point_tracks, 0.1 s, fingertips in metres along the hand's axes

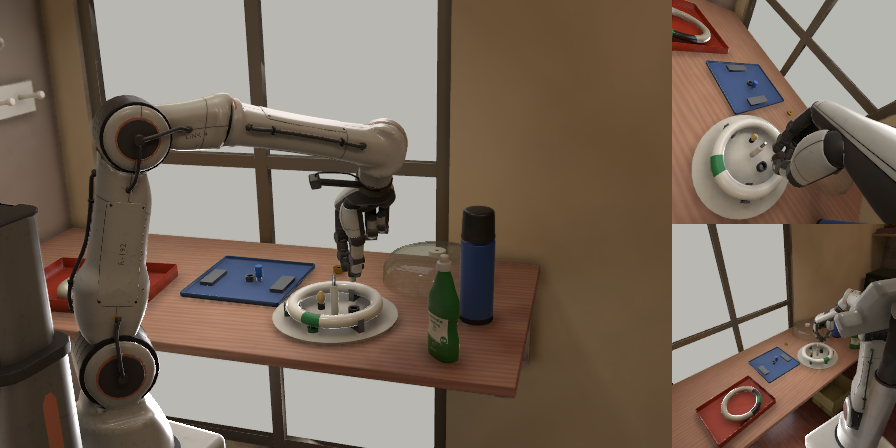R 35 77 1505, 2 95 31, -20 -30 93, 6, tips 21 51 176, 34 81 178, 9 75 177, -14 61 79, -31 60 72. Base. Camera 1433, -3 -95 -31
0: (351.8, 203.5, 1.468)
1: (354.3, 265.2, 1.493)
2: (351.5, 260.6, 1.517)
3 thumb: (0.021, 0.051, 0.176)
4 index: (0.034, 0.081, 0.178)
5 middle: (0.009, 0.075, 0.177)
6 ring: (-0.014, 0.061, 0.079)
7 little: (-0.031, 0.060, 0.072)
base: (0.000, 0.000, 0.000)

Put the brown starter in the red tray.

0: (345.7, 185.6, 1.457)
1: (345.7, 246.9, 1.490)
2: (343.4, 243.1, 1.508)
3 thumb: (0.024, 0.065, 0.172)
4 index: (0.031, 0.069, 0.175)
5 middle: (0.009, 0.072, 0.176)
6 ring: (-0.014, 0.062, 0.079)
